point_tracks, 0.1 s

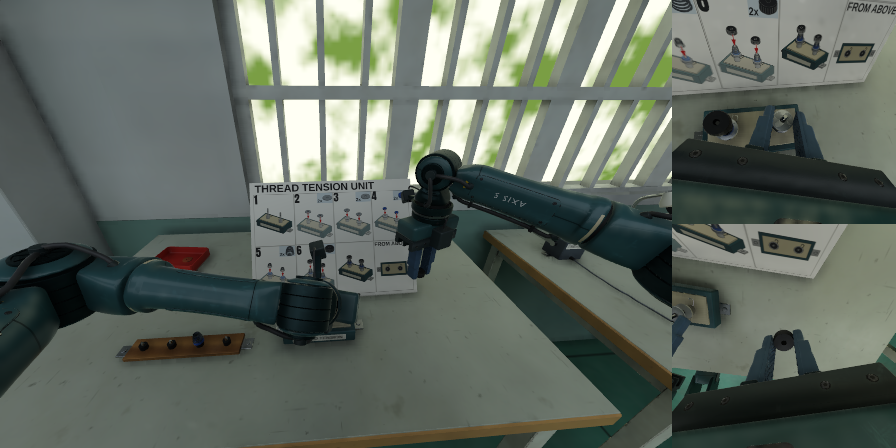R 173 95 489, 1 89 46, 89 -21 40, 24. L -2 158 487, 17 28 95, 97 11 -21, 26. Base. Camera 447, 0 -89 -46
0: (428.3, 216.6, 0.434)
1: (409.9, 271.7, 0.480)
2: (426.0, 265.6, 0.498)
10: (320.8, 301.9, 0.373)
11: (344.9, 301.4, 0.482)
12: (323.4, 297.6, 0.491)
base: (0.000, 0.000, 0.000)

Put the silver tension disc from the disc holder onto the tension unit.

0: (428.4, 216.6, 0.434)
1: (411.6, 271.1, 0.482)
2: (424.4, 266.2, 0.496)
10: (320.8, 304.5, 0.376)
11: (343.4, 303.2, 0.485)
12: (324.8, 299.9, 0.493)
